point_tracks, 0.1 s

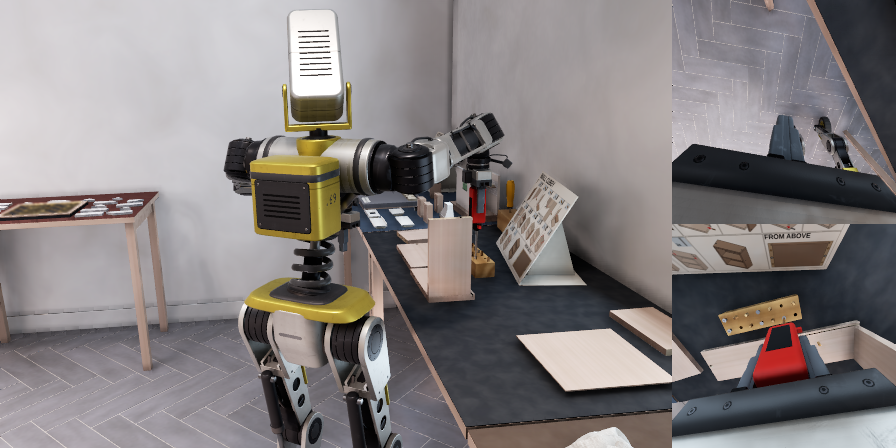R 428 -51 1806, 3 97 25, 10 25 -96, 42. L 23 75 1908, 4 97 26, 72 15 -67, 0. Base. Camera 1432, -3 -97 -25
0: (477.4, 166.9, 1.776)
1: (473.0, 203.9, 1.835)
2: (479.6, 208.4, 1.776)
10: (341.0, 209.9, 1.877)
11: (344.6, 246.9, 1.901)
12: (340.0, 245.8, 1.915)
base: (0.000, 0.000, 0.000)

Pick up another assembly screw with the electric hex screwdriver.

0: (477.3, 166.8, 1.775)
1: (473.4, 204.2, 1.830)
2: (479.0, 207.9, 1.780)
